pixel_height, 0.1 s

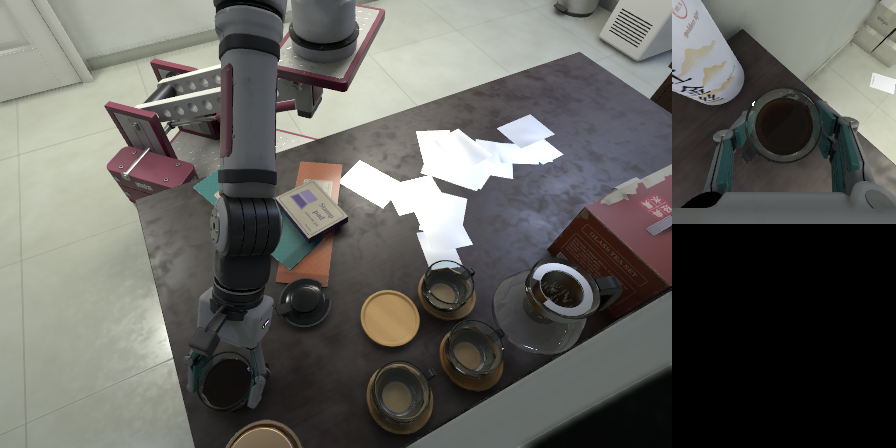R -152 575 121, -19 81 -55, -94 0 33, 74. Camera 608, 0 82 57, 100 0 0

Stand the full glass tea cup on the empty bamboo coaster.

R226383033500500499465
